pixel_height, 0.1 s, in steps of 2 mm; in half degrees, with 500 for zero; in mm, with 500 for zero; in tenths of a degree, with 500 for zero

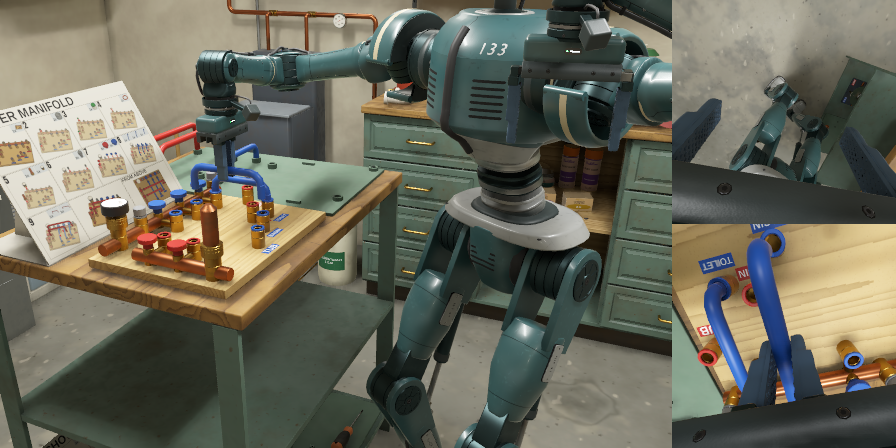R -223 407 1250, 1 100 -1, -42 0 -91, 14. L 282 213 794, 0 100 -1, -95 0 32, 110. Base. Camera 1399, 0 39 92, 100 0 0

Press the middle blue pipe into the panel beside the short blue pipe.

R226177492499499501493 L561135593 B500500500
